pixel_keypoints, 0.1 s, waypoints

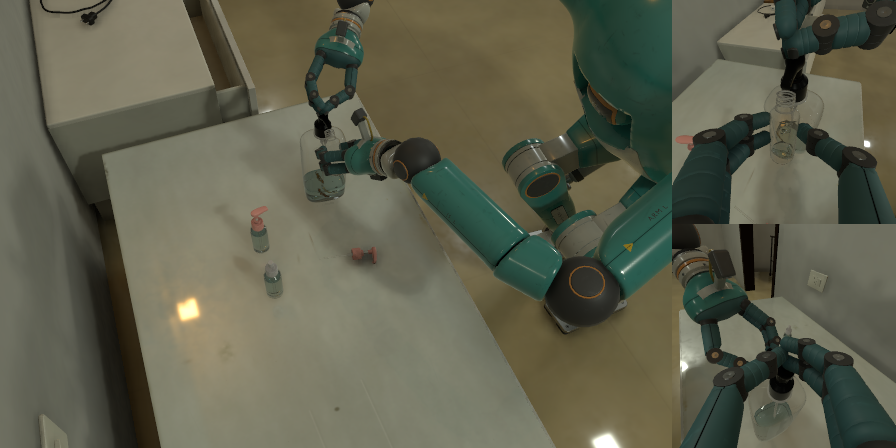R -21 -213 1121, -25 94 -25, -96 -26 -3, 0, tips 0 -4 145, 12 4 146, -12 5 146. L 0 -133 1145, -52 -16 84, 80 -43 42, 25, tips 0 21 145, 12 -21 146, -12 -21 146. Camera 1455, 0 -58 -81

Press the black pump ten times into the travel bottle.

R503223487493313489482309489t500502499i500498499m500497499 L535398501506387499492397504t500486495i500511497m500511497
